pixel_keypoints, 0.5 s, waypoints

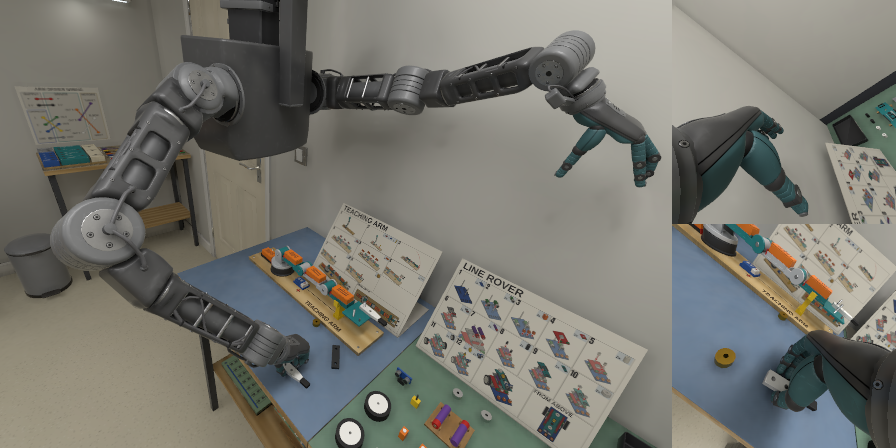R -124 380 810, -10 87 48, 63 -31 71, 28, tips 16 26 124, 24 68 125, 6 69 125, -10 40 66. L 492 -91 568, 16 79 59, -85 -20 49, 96, tips 15 12 123, 21 -106 124, 4 -106 125, -13 -107 122. Base. Camera 1591, 10 -88 -47

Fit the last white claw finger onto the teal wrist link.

R453664502449715511455706491t499508500i500490500m500490500r500500500 L786328500723421500801431499t500500500i500500500m500500500 B500500500
